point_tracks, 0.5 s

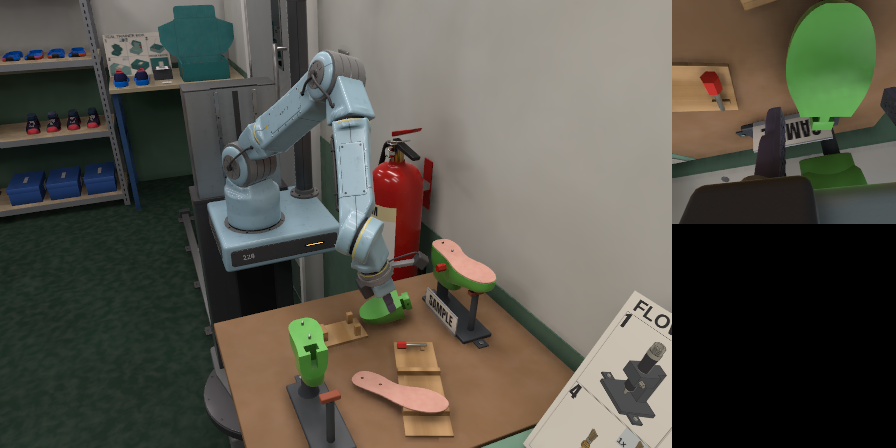R 111 167 1042, 35 75 57, -33 -47 82, 72. Camera 698, -1 -89 -46
0: (371.0, 263.0, 0.974)
1: (398.4, 317.4, 1.004)
2: (379.8, 290.9, 1.080)

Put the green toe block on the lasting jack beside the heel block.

0: (372.3, 276.6, 0.996)
1: (399.1, 329.2, 1.027)
2: (380.7, 302.2, 1.102)
